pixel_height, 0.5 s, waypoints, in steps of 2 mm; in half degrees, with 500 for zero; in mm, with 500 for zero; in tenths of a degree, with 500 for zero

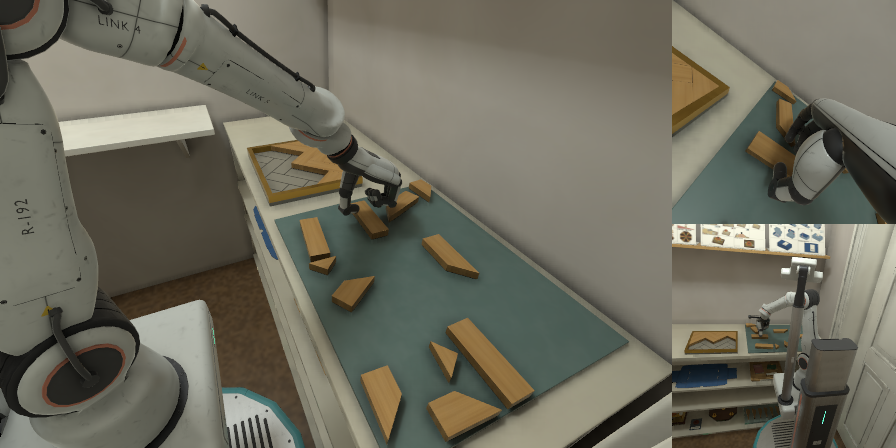R 79 445 633, 0 100 1, 92 0 40, 26, tips 23 33 154, 23 99 156, 9 62 106, -14 57 94, -30 55 85. Base. Camera 1326, 0 61 79, 100 0 0

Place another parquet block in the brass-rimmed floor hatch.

R366215431500505500499t500500500i500500500m500500500r500500500l500500500 B500500500
